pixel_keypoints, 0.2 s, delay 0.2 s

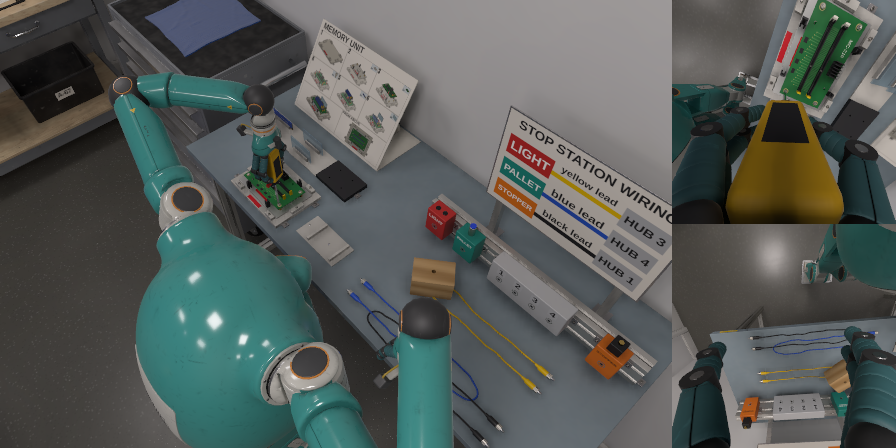R 136 278 926, 5 59 80, -61 -62 50, 126, tips 0 -75 146, 12 74 147, -12 74 147. L -169 -141 1391, 4 61 79, 51 -69 51, 35, tips 0 27 145, 12 -26 146, -12 -25 146. Base. Camera 1206, -4 -60 -80

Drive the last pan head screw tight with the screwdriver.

R581693500i500500500m500500500 L429372504441414501432429507t500470488i500524492m500526490
